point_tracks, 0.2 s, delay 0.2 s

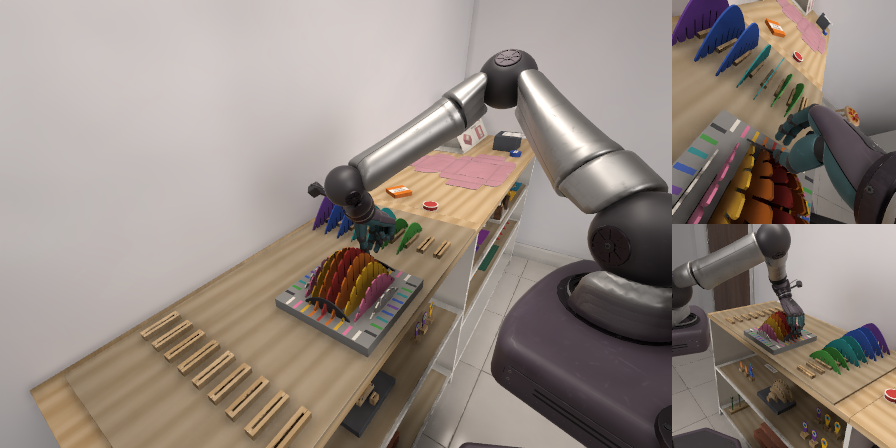R 83 61 804, 5 88 47, 60 -41 69, 13, tips 15 33 124, 24 61 125, 6 61 125, -10 41 66, -22 39 60. Base. Camera 524, -5 -88 -48
0: (369.1, 203.2, 0.748)
1: (365.5, 251.2, 0.793)
2: (372.7, 245.0, 0.816)
3: (0.015, 0.033, 0.124)
4: (0.024, 0.061, 0.125)
5: (0.006, 0.061, 0.125)
6: (-0.010, 0.041, 0.066)
7: (-0.022, 0.039, 0.060)
base: (0.000, 0.000, 0.000)

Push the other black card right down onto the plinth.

0: (369.4, 206.5, 0.749)
1: (365.9, 254.2, 0.795)
2: (373.0, 247.9, 0.817)
7: (-0.021, 0.039, 0.060)
